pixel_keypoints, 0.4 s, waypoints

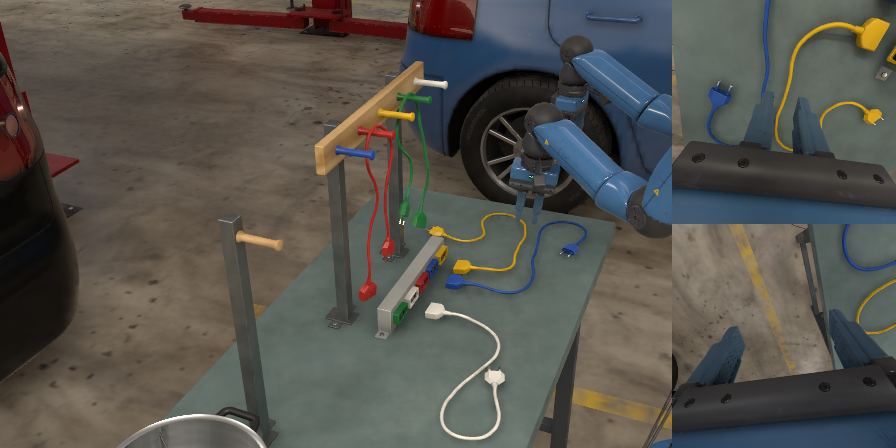R 563 -200 1943, 6 87 49, -55 44 -71, 94. L 413 -20 1732, -2 84 55, -94 -20 27, 24. Base. Camera 980, -6 -87 -49

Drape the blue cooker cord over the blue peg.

R734306500 L699452526686521522706525521 B500500500
